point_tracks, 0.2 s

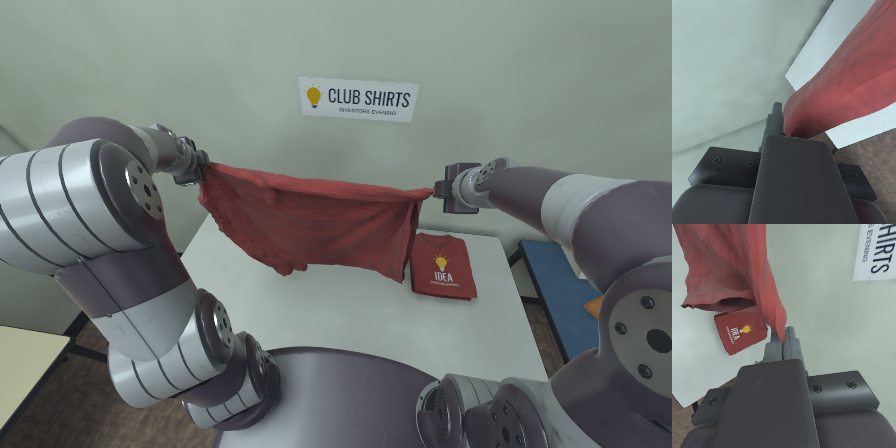R 245 -76 584, 0 -9 100, 1 -100 -9, 6. L -351 -141 641, -21 -6 98, 23 97 11, 8. Base. Camera 1091, 0 -64 -77
0: (466.8, 187.6, 0.465)
1: (439.4, 196.0, 0.586)
2: (440.0, 184.7, 0.583)
10: (180.1, 159.3, 0.524)
11: (199.9, 173.7, 0.643)
12: (196.8, 162.9, 0.640)
base: (0.000, 0.000, 0.000)

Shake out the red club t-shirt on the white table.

0: (467.0, 190.0, 0.465)
1: (439.7, 197.3, 0.585)
2: (440.2, 187.0, 0.583)
10: (180.0, 161.1, 0.524)
11: (199.6, 174.7, 0.642)
12: (196.7, 164.7, 0.639)
